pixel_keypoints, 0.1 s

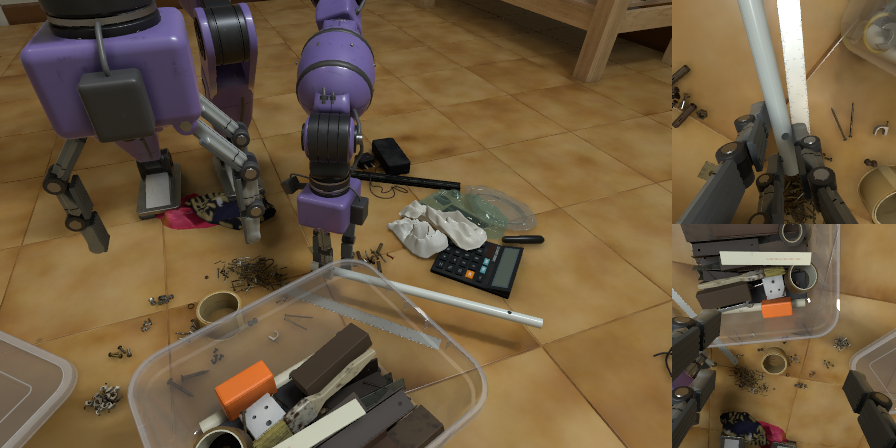R -141 1 373, 2 77 64, -96 20 -21, 112. L -11 73 769, -1 80 60, -35 56 -75, 16. Camera 628, -2 -77 -64

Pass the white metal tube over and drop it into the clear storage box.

R317312559405485532303511564 L489434453487528466492519451
